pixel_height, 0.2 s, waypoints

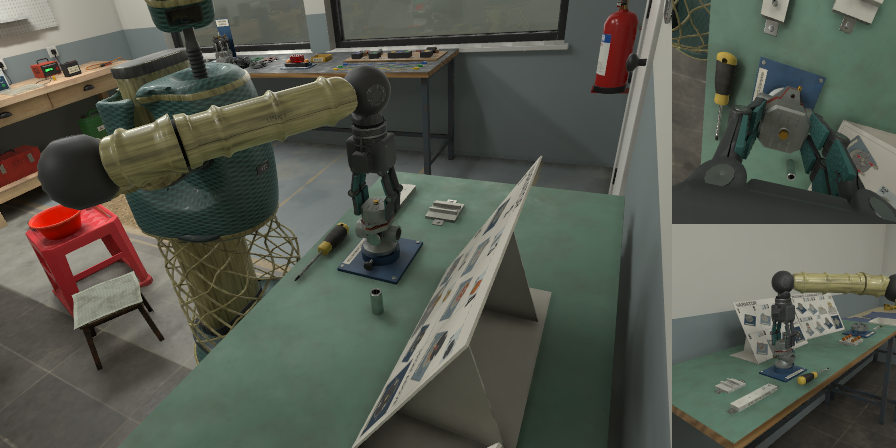R 24 443 797, 0 100 0, 87 0 -50, 56. Camera 574, -7 51 86, 99 13 0

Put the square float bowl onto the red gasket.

R376206127500501500497
